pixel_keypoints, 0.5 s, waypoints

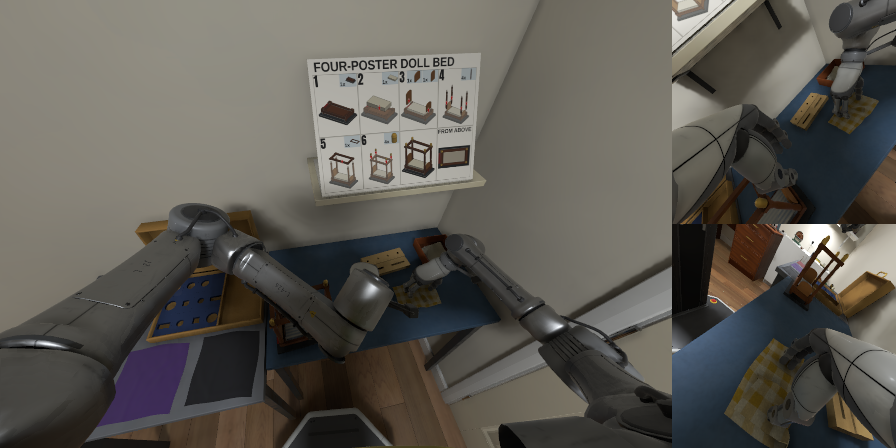R 310 245 831, 0 70 71, -99 12 -12, 67, tips 12 9 134, 26 93 135, 7 93 135, -11 44 71. L 77 187 591, 0 70 71, -13 70 -70, 32, tips 15 -27 134, 25 -75 135, 7 -75 135, -11 -43 72. Base. Head -4 45. Camera 784, 0 -70 -71

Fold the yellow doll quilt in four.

R591572503594595504569602502t500500500i500500500m500500500r500500500 L533567500528622496529590505t500500500i500501500m500501500r500500500 B500500500
